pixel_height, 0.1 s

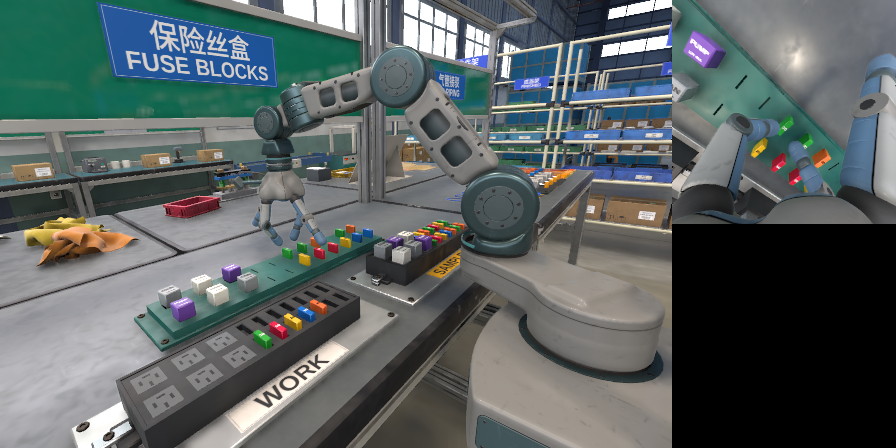R -131 247 735, 0 100 -1, 68 0 73, 24, tips 0 -22 158, 124 0 138, 0 22 158, -124 0 138. Base. Camera 326, -1 29 96, 100 4 0

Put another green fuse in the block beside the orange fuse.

R285240067501500501499t500500500i500500500m500500499r500500500 B500500500
